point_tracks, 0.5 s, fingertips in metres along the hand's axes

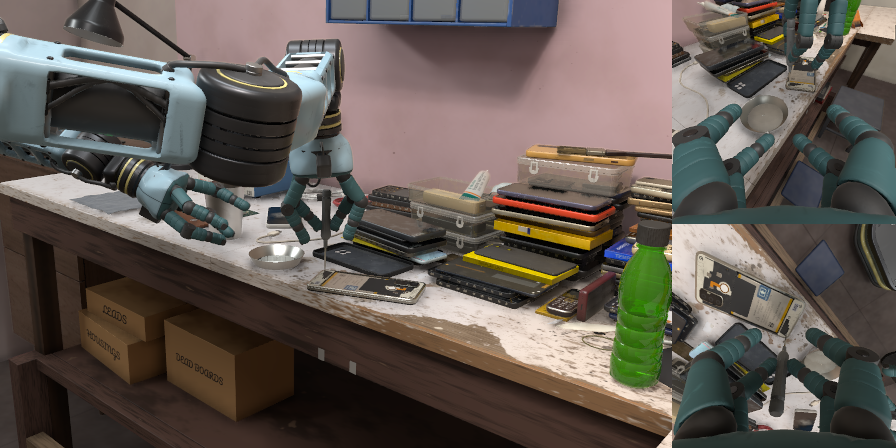R -15 5 1008, 5 93 37, -100 8 -6, 44, tips 19 -30 131, 19 30 131, -19 10 129, -19 -14 131. L -160 0 1065, 89 46 -3, -17 27 -95, 87, tips 19 52 131, 19 -51 131, -19 -18 131, -19 18 131. Camera 1070, 1 -96 -27
0: (318.9, 142.0, 0.963)
1: (347.1, 224.5, 1.010)
2: (301.0, 228.1, 1.006)
3 thumb: (0.019, -0.030, 0.131)
4 index: (0.019, 0.030, 0.131)
5 middle: (-0.019, 0.010, 0.129)
6 ring: (-0.019, -0.014, 0.131)
10: (152.4, 184.7, 1.068)
11: (212.7, 233.0, 1.014)
12: (235.9, 213.4, 1.115)
13 thumb: (0.019, 0.052, 0.131)
14 index: (0.019, -0.051, 0.131)
15 middle: (-0.019, -0.018, 0.131)
16 ring: (-0.019, 0.018, 0.131)

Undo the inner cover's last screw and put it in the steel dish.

0: (319.6, 145.4, 0.964)
1: (347.7, 227.5, 1.011)
2: (301.6, 231.3, 1.007)
5 middle: (-0.019, -0.005, 0.122)
6 ring: (-0.019, 0.004, 0.123)
10: (152.4, 184.8, 1.069)
11: (212.7, 233.0, 1.014)
12: (235.8, 213.5, 1.115)
13 thumb: (0.019, 0.051, 0.131)
15 middle: (-0.019, -0.018, 0.130)
16 ring: (-0.019, 0.018, 0.130)
